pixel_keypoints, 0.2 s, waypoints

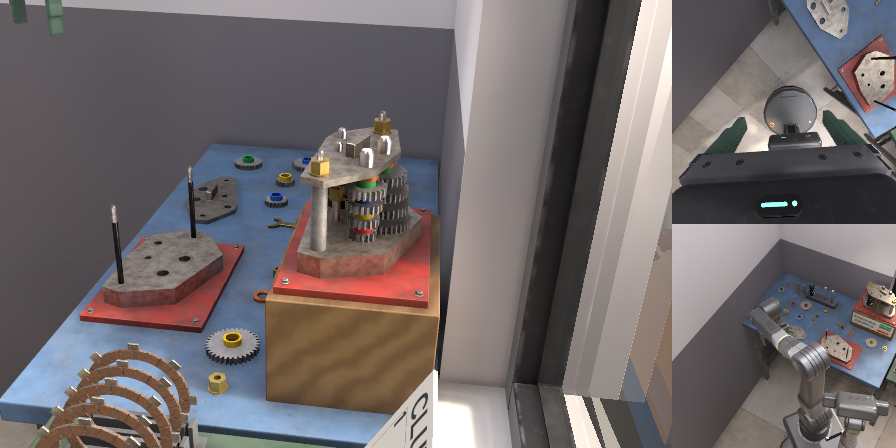R -478 -324 1181, -3 90 44, 72 32 -61, 110. Base. Camera 566, 3 -90 -44

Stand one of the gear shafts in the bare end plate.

R191109500 B535533429
